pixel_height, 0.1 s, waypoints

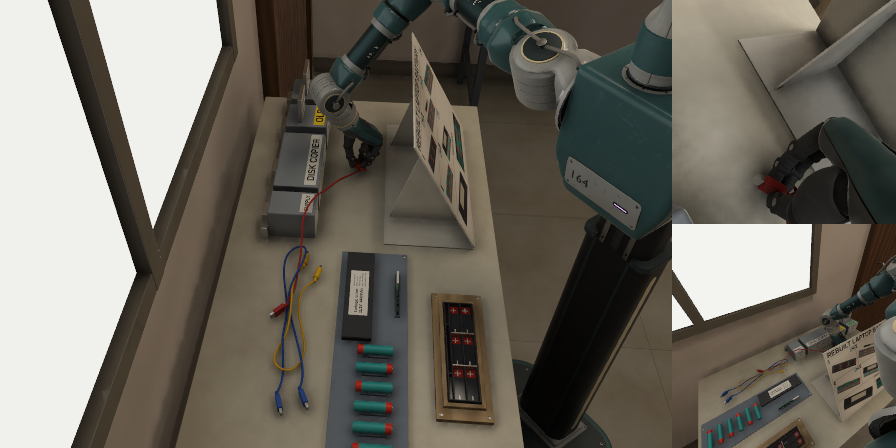R 57 985 1180, -12 99 -10, 92 15 37, 4, tips 15 35 125, 23 54 125, 6 55 125, -10 42 56, -22 42 51. Base. Camera 1012, 0 71 70, 100 -1 0

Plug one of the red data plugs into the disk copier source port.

R357161021500506500496t502517494i499493497m500493497r500499500l501499501 B500500500
